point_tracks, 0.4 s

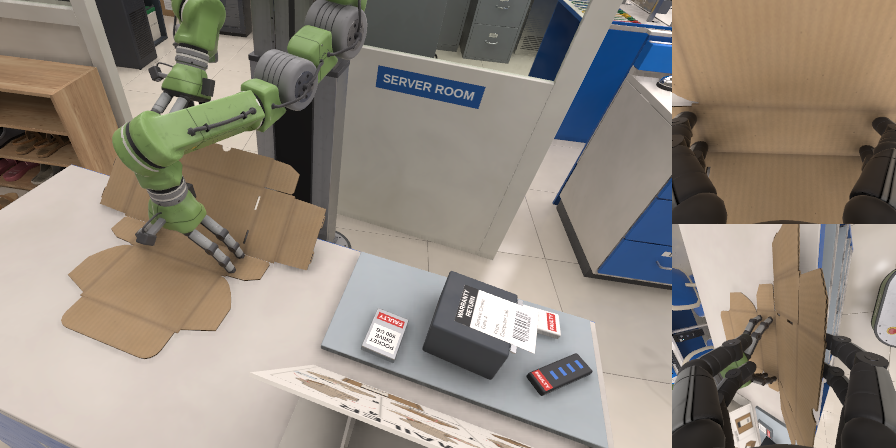R -313 -161 783, -23 95 21, 26 -15 95, 70, tips 18 -43 147, 18 43 147, -18 43 147, -18 -43 147. L -279 51 760, -2 67 74, -94 -26 21, 126, tips 18 97 131, 18 -96 132, -18 -94 134, -18 95 133. Base. Camera 573, 6 -73 -68
0: (187.9, 81.3, 0.758)
1: (164.0, 141.8, 0.740)
2: (192.7, 143.7, 0.826)
3: (0.018, -0.043, 0.147)
4: (0.018, 0.043, 0.147)
5: (-0.018, 0.043, 0.147)
6: (-0.018, -0.043, 0.147)
10: (174.1, 206.0, 0.671)
11: (159.9, 239.1, 0.776)
12: (224.6, 260.0, 0.745)
13: (0.018, 0.097, 0.131)
14: (0.018, -0.096, 0.132)
15: (-0.018, -0.094, 0.134)
16: (-0.018, 0.095, 0.133)
base: (0.000, 0.000, 0.000)

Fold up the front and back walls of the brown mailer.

0: (202.2, 111.2, 0.826)
1: (182.4, 168.1, 0.816)
2: (207.2, 165.3, 0.900)
3: (0.018, -0.044, 0.147)
5: (-0.018, 0.043, 0.146)
10: (179.6, 181.3, 0.651)
11: (162.7, 219.5, 0.753)
12: (229.5, 241.0, 0.722)
13: (0.018, 0.096, 0.132)
14: (0.018, -0.097, 0.133)
15: (-0.018, -0.097, 0.133)
16: (-0.018, 0.096, 0.132)
